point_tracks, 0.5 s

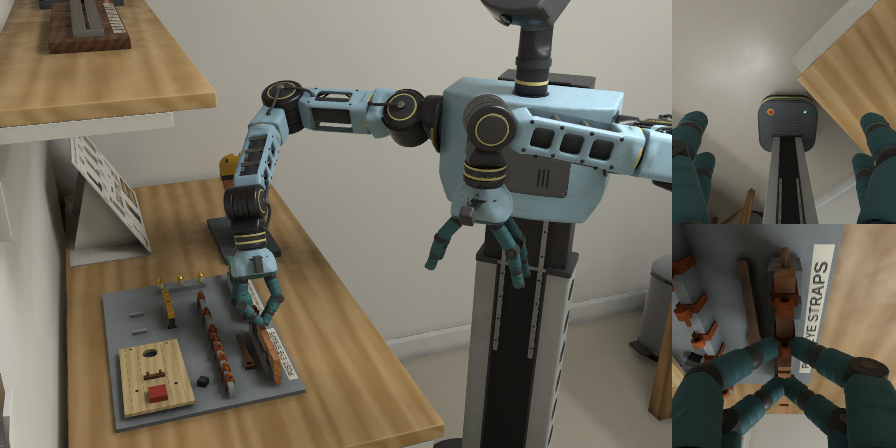R -144 178 1401, 12 99 8, 94 -14 30, 5, tips 18 -10 129, 19 11 129, -19 5 130, -19 -5 130. L 211 62 1101, 1 91 41, -90 -17 40, 112, tips 19 66 131, 19 -66 131, -19 -66 131, -19 66 131. Base. Camera 822, -1 -91 -41
0: (251.4, 254.6, 1.391)
1: (253.1, 317.9, 1.397)
2: (265.7, 315.7, 1.405)
3: (0.018, -0.010, 0.129)
4: (0.019, 0.011, 0.129)
5: (-0.019, 0.005, 0.130)
6: (-0.019, -0.005, 0.130)
10: (482.3, 189.7, 1.051)
11: (434.3, 255.9, 1.127)
12: (520.4, 273.1, 1.075)
13: (0.019, 0.066, 0.131)
14: (0.019, -0.066, 0.131)
15: (-0.019, -0.066, 0.131)
16: (-0.019, 0.066, 0.131)
base: (0.000, 0.000, 0.000)

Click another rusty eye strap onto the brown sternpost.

0: (250.9, 251.0, 1.390)
1: (253.9, 314.3, 1.396)
2: (264.2, 312.5, 1.402)
3: (0.018, -0.001, 0.126)
4: (0.019, -0.003, 0.123)
5: (-0.019, -0.009, 0.123)
6: (-0.019, 0.010, 0.122)
10: (481.8, 189.0, 1.052)
11: (433.9, 255.3, 1.128)
12: (520.0, 272.4, 1.075)
